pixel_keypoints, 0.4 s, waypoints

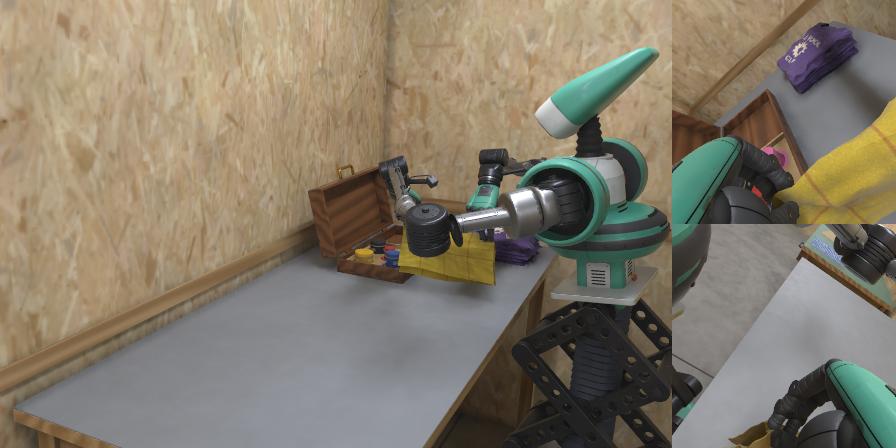R 406 34 1842, 7 97 22, -48 23 -85, 0, tips 14 44 122, 23 55 124, 5 55 123, -10 43 56, -22 42 51. L 205 14 1940, -2 95 32, -45 27 -85, 0, tips 18 -46 121, 24 -59 125, 6 -54 123, -10 -43 56, -22 -42 51. Base. Camera 690, 2 -96 -26

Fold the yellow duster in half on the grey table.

R632456499635521499632524499t505526486i498488495m500487494r500500499l501499500 L557450499554514499556511499t502477488i497516494m500510495r500500500l500500500 B500500500
